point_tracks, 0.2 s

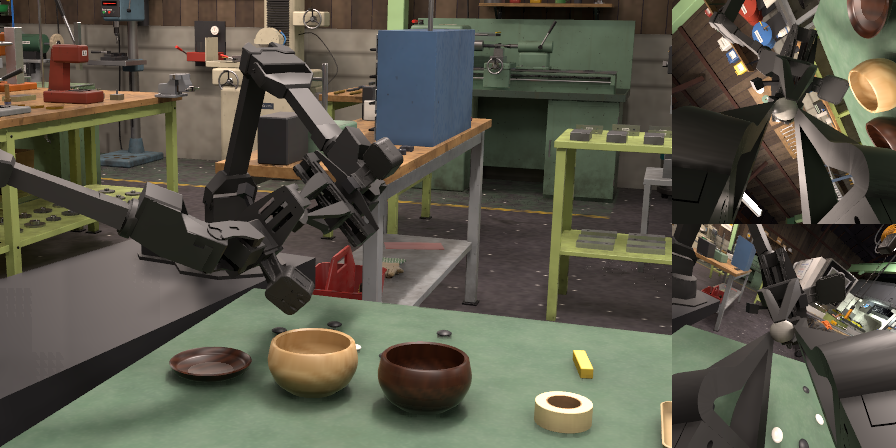R -53 -10 1302, 47 -19 86, 65 -59 -48, 20. L -45 -21 1317, -47 16 -87, 61 77 -18, 20. Camera 448, 1 -98 -21
0: (247.3, 233.1, 1.199)
1: (286.6, 224.3, 1.312)
2: (305.3, 206.7, 1.292)
10: (342.6, 195.8, 1.421)
11: (311.3, 219.0, 1.313)
12: (293.6, 196.2, 1.321)

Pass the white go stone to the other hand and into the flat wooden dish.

0: (247.3, 233.0, 1.199)
1: (288.9, 222.1, 1.309)
2: (303.0, 208.9, 1.295)
10: (342.6, 195.8, 1.421)
11: (317.9, 227.4, 1.310)
12: (287.1, 187.9, 1.323)
